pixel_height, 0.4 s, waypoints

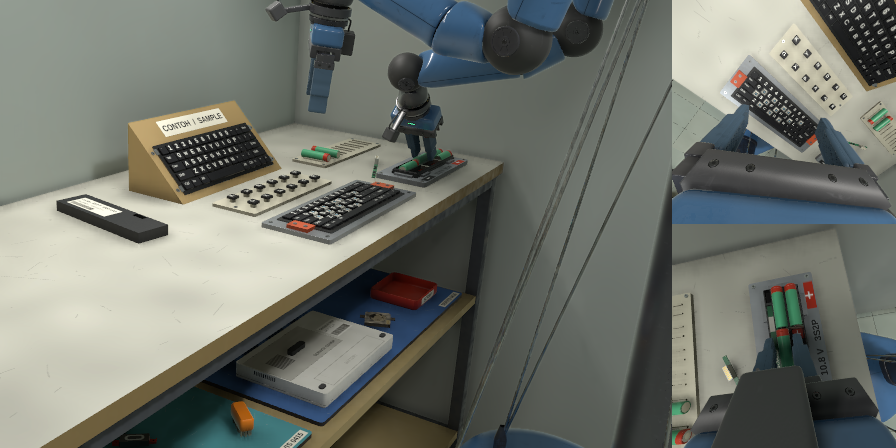R 216 402 1689, 28 82 51, 88 -1 -48, 26. L -17 238 1341, -9 99 8, -6 -9 99, 94. Base. Camera 443, 2 32 95, 100 -7 0

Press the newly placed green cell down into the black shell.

R420141060 L316096205 B500500500
